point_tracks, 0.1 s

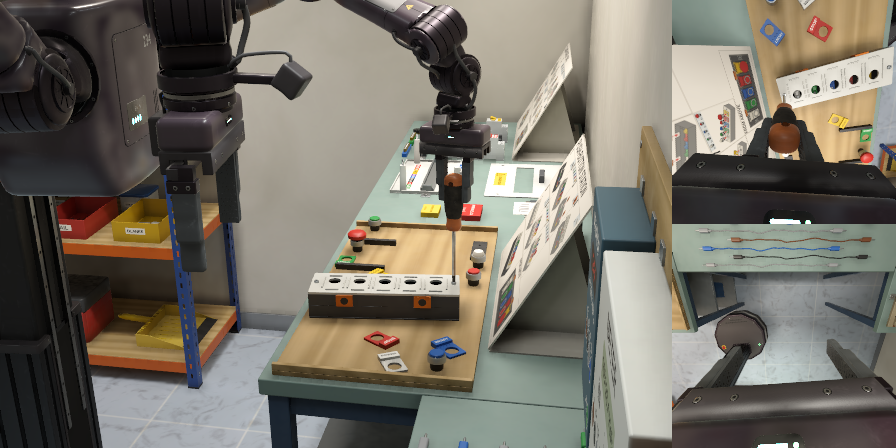R -114 8 796, 4 93 36, -14 36 -92, 110. L 204 -52 1471, 5 94 35, -89 -12 45, 31. Base. Camera 711, -4 -93 -35
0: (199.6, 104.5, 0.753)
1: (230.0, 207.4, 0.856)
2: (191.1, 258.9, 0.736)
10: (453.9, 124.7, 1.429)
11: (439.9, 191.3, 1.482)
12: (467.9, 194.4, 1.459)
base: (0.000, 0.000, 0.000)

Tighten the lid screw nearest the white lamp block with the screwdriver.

0: (200.2, 104.5, 0.753)
1: (230.5, 207.5, 0.856)
2: (191.6, 259.0, 0.736)
10: (454.3, 126.8, 1.430)
11: (443.7, 192.8, 1.484)
12: (464.5, 196.8, 1.459)
